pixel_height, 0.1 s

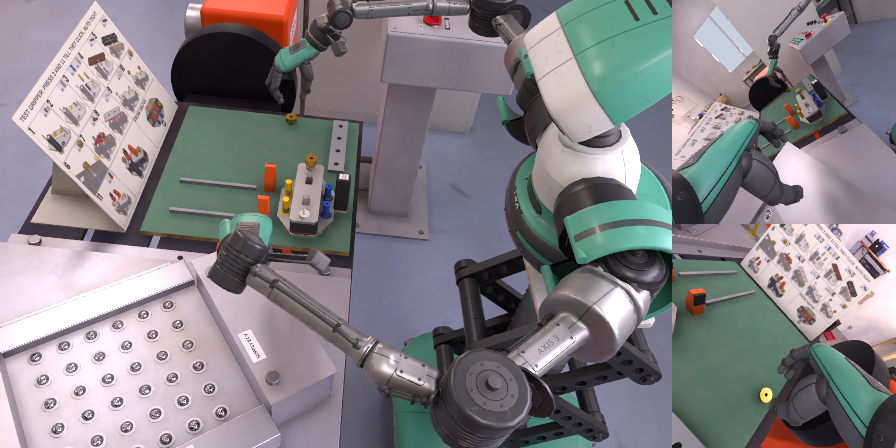R -41 854 1203, 1 100 -1, -98 1 -19, 37, tips 15 21 124, 24 73 125, 7 72 125, -10 41 65, -21 39 59. L -66 772 638, -1 98 21, 2 21 -98, 67, tips 15 -6 125, 24 -88 126, 6 -88 125, -10 -40 66, -21 -39 59. Base. Camera 951, 5 73 68, 100 -7 0

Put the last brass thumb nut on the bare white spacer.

R289103068501490501501t500500500i500500500m500500500r500500500l500500500 L258259178500500500501t500500500i500500500m500500500r500500500l500500499 B500500500
